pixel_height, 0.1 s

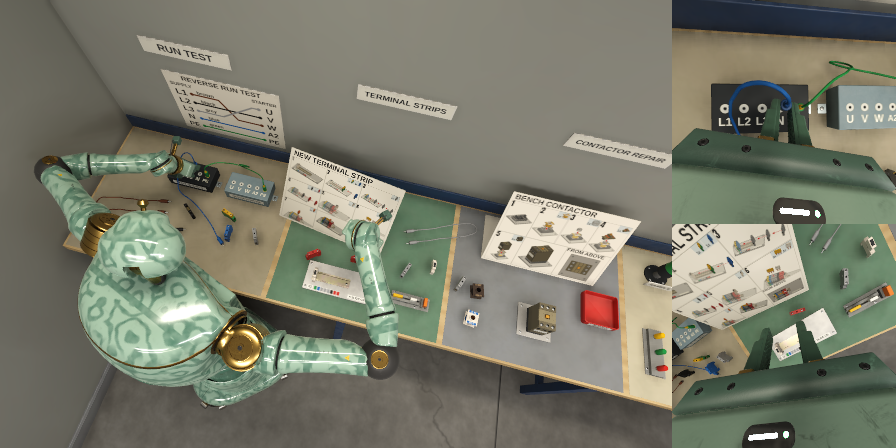R 122 1101 459, 10 93 37, 83 13 -55, 34. L -486 1298 823, 23 84 49, 90 1 -45, 12. Base. Camera 1415, 3 91 42, 100 -4 0

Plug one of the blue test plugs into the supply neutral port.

R362237314 L194167109500500500488 B500500500
